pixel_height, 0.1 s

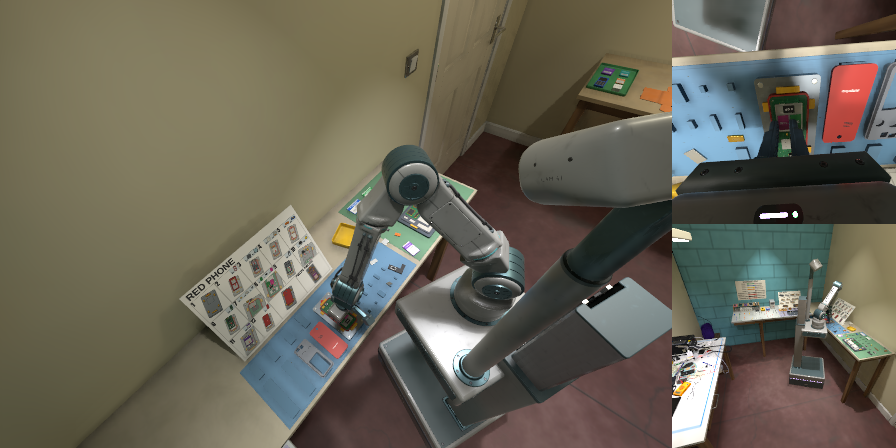R -55 951 374, -12 99 9, -63 0 -77, 15. Base. Camera 985, -7 79 62, 100 8 0

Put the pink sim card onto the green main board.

R342312033500500500498 B500500500
